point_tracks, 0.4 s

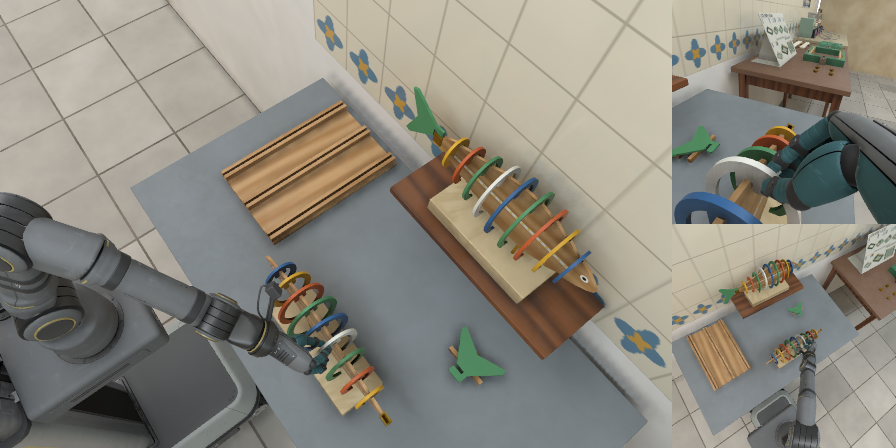R -24 229 904, 54 5 84, 55 74 -39, 2, tips 13 31 105, 18 45 106, 3 46 105. Base. Camera 1145, -1 -43 -90
0: (280.6, 359.7, 0.803)
1: (318.8, 342.5, 0.908)
2: (325.2, 352.6, 0.900)
3: (0.013, 0.031, 0.105)
4: (0.018, 0.045, 0.106)
5: (0.003, 0.046, 0.105)
base: (0.000, 0.000, 0.000)

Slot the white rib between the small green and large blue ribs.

0: (281.2, 361.6, 0.810)
1: (319.1, 344.1, 0.915)
2: (325.0, 353.1, 0.907)
3: (0.013, 0.034, 0.104)
4: (0.018, 0.042, 0.105)
5: (0.003, 0.045, 0.105)
